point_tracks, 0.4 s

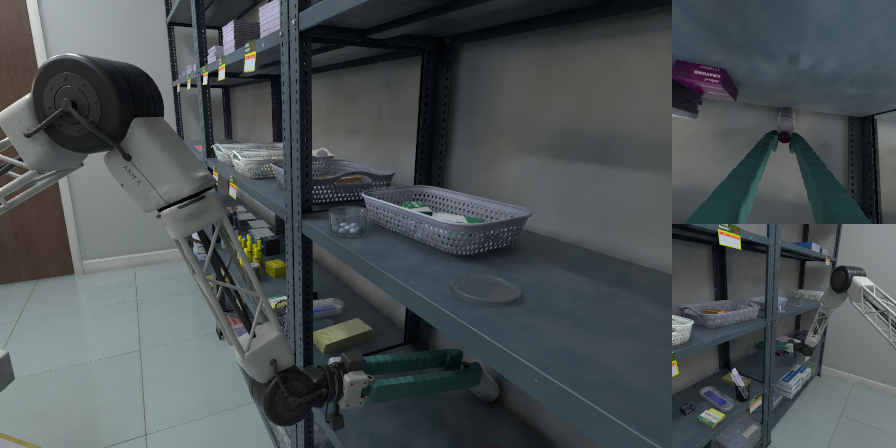R 268 307 875, 87 8 48, -45 -25 86, 28. Camera 644, 1 -96 -27
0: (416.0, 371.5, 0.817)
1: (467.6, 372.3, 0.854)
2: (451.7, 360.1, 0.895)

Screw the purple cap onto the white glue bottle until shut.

0: (418.7, 373.6, 0.822)
1: (465.1, 371.3, 0.871)
2: (458.5, 366.1, 0.888)
